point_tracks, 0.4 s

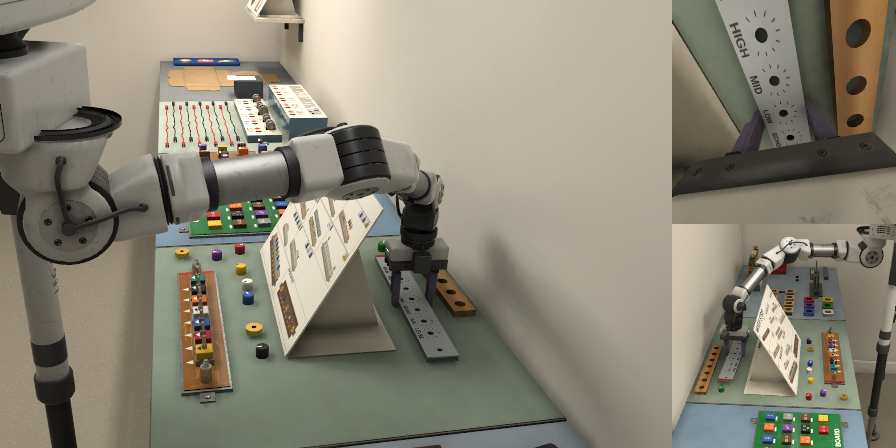R 147 146 1373, -5 92 38, 99 -2 17, 56. Base. Camera 670, 4 -92 -39
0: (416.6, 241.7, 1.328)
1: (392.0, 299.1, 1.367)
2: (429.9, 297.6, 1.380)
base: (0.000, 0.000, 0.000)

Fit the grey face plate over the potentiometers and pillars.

0: (418.0, 227.9, 1.317)
1: (395.6, 286.1, 1.357)
2: (428.8, 284.9, 1.368)
